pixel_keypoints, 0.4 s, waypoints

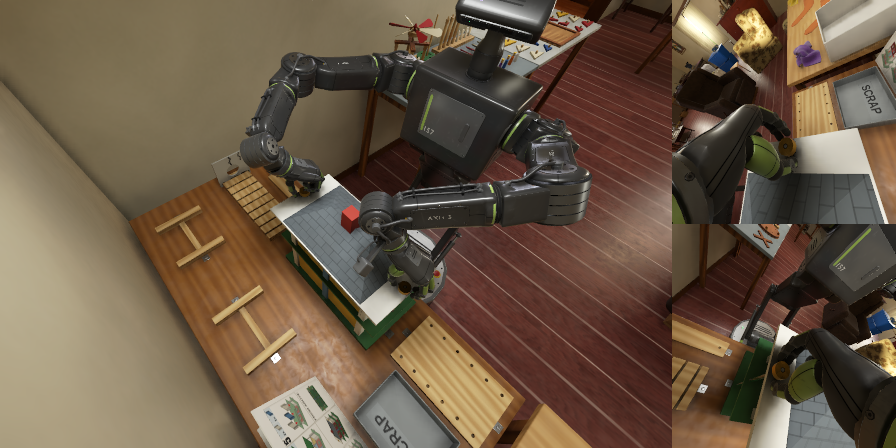R -90 -95 842, -5 58 81, 86 -40 33, 35, tips 15 22 124, 23 72 126, 6 72 125, -10 41 66, -21 39 59. L 157 144 687, -3 57 82, -89 -39 24, 35, tips 15 -22 124, 23 -72 125, 6 -72 125, -10 -40 66, -22 -39 60. Base. Camera 939, 4 -57 -82

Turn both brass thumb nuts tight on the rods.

R466400501458454501476444501t500500500i500500500m500500500r500500499l500500500 L580555500555583501580601499t500501500m500500500r500500500l500500500 B500500500
